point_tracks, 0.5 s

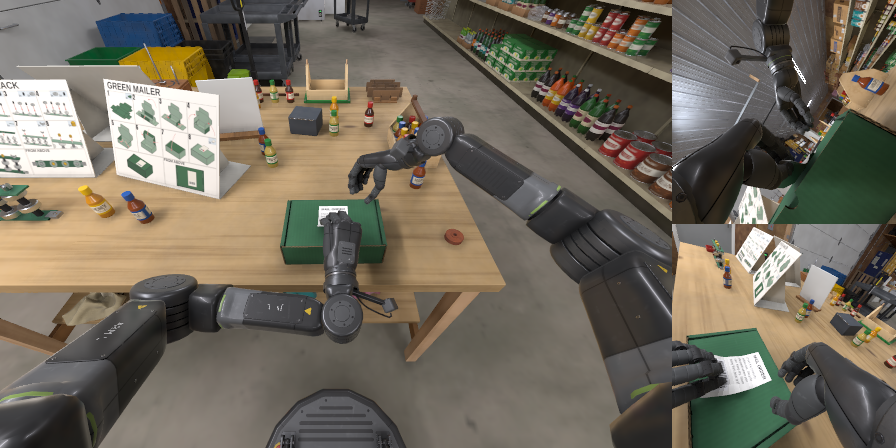R 63 -75 621, -27 76 59, -69 -58 43, 30, tips 15 24 124, 21 69 125, 4 69 125, -12 70 122, -27 72 109. L 7 4 579, -24 -33 91, -28 92 26, 0, tips 16 -41 124, 21 -51 126, 4 -51 125, -13 -49 121, -28 -49 110. Base. Head 0 46. Camera 1382, 0 -67 -75
0: (378.2, 147.9, 0.550)
1: (367.7, 198.4, 0.610)
2: (353.0, 187.7, 0.632)
3: (0.015, 0.024, 0.124)
4: (0.021, 0.069, 0.125)
5: (0.004, 0.069, 0.125)
6: (-0.012, 0.070, 0.122)
7: (-0.027, 0.072, 0.109)
10: (353.9, 246.3, 0.469)
11: (336.7, 228.7, 0.581)
12: (339.2, 220.8, 0.576)
13: (0.016, -0.041, 0.124)
14: (0.021, -0.051, 0.126)
15: (0.004, -0.051, 0.125)
16: (-0.013, -0.049, 0.121)
17: (-0.028, -0.049, 0.110)
base: (0.000, 0.000, 0.000)
head: (0.000, 0.801)

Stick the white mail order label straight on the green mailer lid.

0: (348.9, 152.6, 0.537)
1: (354.4, 198.2, 0.618)
2: (335.2, 193.5, 0.627)
7: (-0.027, 0.073, 0.109)
10: (354.0, 246.3, 0.469)
11: (336.8, 228.7, 0.581)
12: (339.2, 220.8, 0.576)
13: (0.019, -0.046, 0.122)
14: (0.020, -0.045, 0.124)
15: (0.004, -0.050, 0.124)
16: (-0.012, -0.050, 0.121)
17: (-0.028, -0.050, 0.110)
